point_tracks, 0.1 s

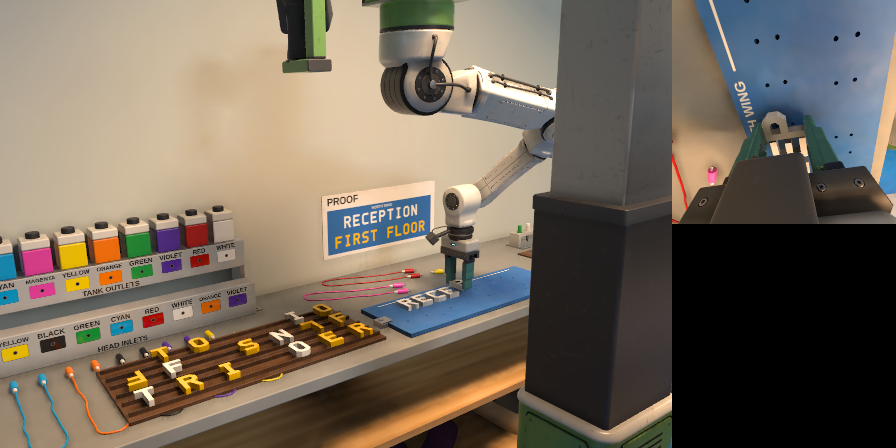R 329 154 1571, 2 97 23, 56 18 -81, 49. Base. Camera 1406, -2 -97 -23
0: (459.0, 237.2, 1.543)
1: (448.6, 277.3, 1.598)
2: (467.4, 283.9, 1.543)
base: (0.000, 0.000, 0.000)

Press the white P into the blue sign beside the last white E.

0: (458.9, 239.6, 1.544)
1: (449.9, 280.0, 1.596)
2: (465.9, 285.7, 1.548)
